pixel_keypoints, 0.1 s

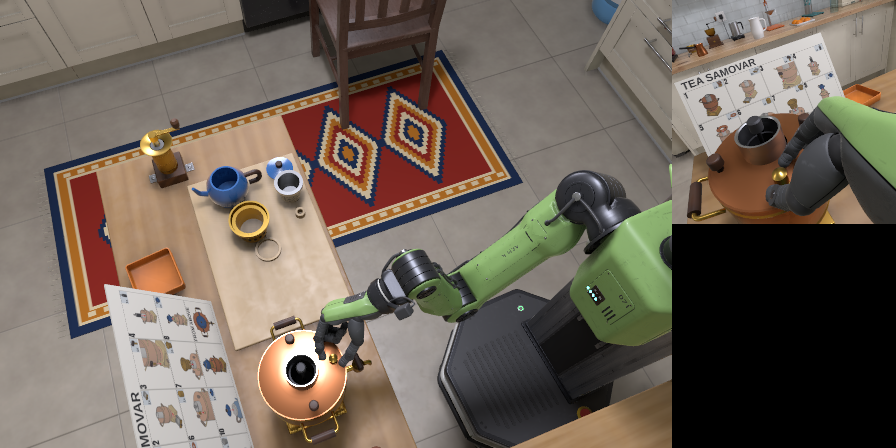R -6 242 1016, -21 93 32, -95 -27 15, 12, tips 15 27 124, 15 65 126, 6 44 69, -10 41 63. Camera 1249, -1 -45 -89

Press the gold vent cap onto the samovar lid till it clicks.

R510608498506700498486691499t500500500i499502499m500501503r500499503
